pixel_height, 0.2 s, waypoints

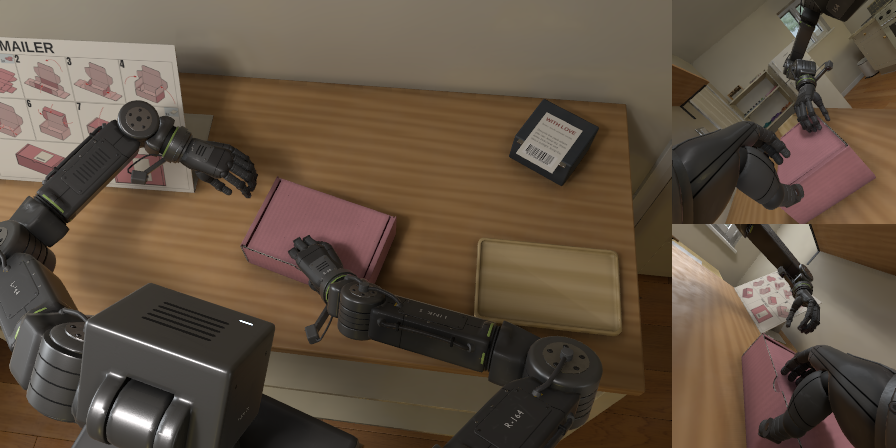R -120 1070 457, -20 93 30, -52 -37 77, 59, tips 12 4 104, 18 75 105, 3 75 105, -10 76 102, -23 74 92. L -242 1012 590, 40 91 -14, -86 42 29, 35, tips 13 -16 104, 18 -63 106, 4 -63 105, -11 -64 102, -23 -65 92. Base. Camera 1140, -6 89 45, 100 6 0

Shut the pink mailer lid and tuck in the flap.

R317265104512513505478t500513500i500487500m500488500r500488500l500490500 L243186128505500513500t500500500i500500500m500500500l500500500 B500500500
